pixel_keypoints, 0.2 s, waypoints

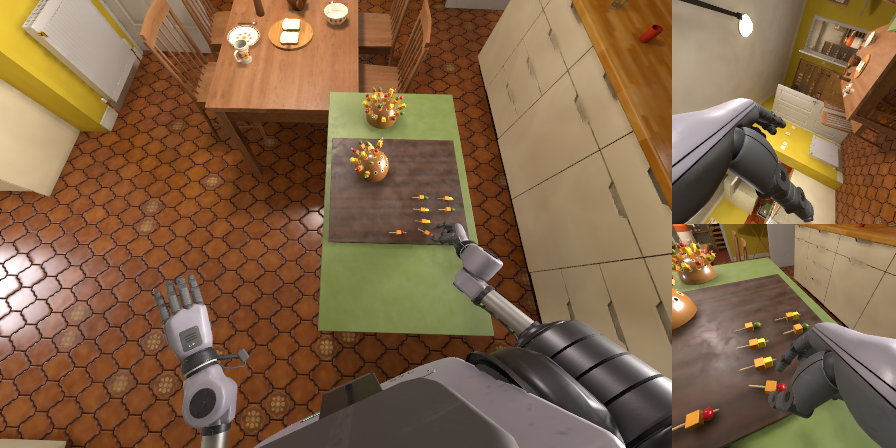R 363 33 825, -52 3 86, 63 -67 40, 16, tips 15 25 125, 22 67 126, 5 44 73, -11 40 65, -27 38 59. L -355 186 549, -63 -27 73, -1 94 34, 96, tips 15 12 123, 26 -105 124, 5 -106 125, -16 -106 122, -40 -102 103. Base. Camera 840, 0 -31 -95

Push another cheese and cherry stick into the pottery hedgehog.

R631512496596515499599508494t500500500i500500500m500499499r500500499l500500500 L365656501m500500500 B500500500
